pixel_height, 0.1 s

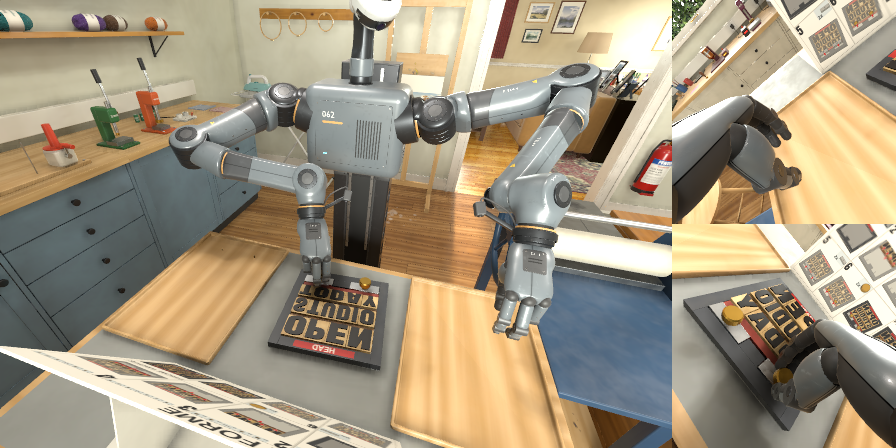R -26 494 538, 0 100 8, 10 8 -99, 17, tips 15 30 123, 25 62 123, 6 66 124, -14 43 57. L 307 425 359, 0 100 0, 30 0 95, 39, tips 16 -18 124, 26 -74 125, 6 -74 125, -13 -40 66. Base. Camera 538, 1 55 84, 100 -2 0

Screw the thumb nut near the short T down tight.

R319272045500534501485t506522493i499493498m500488495r500500500 L501315113500500500499t500500500i500500500m500500500r500500500 B500500500
